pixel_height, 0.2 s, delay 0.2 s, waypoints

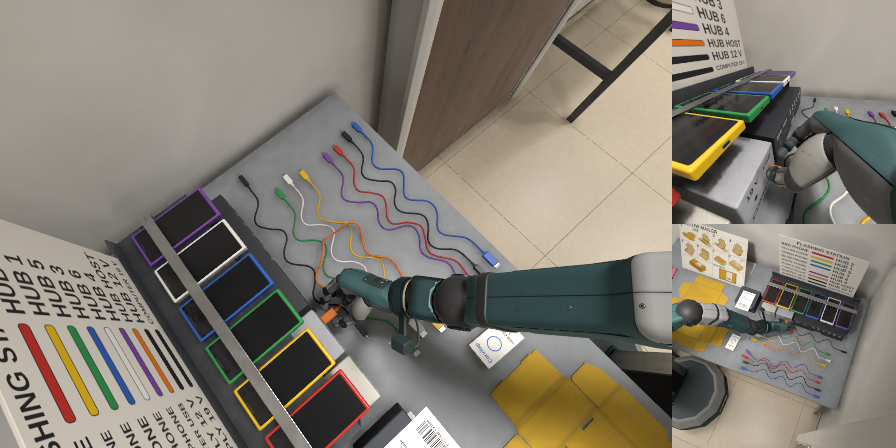R -40 654 45, -55 72 -42, -61 0 79, 10, tips 17 29 124, 16 64 126, 6 44 63. Base. Camera 719, -5 95 31, 100 5 0

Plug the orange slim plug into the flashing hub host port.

R336305093500501500499t498500501i500499500m500499508 B500500500
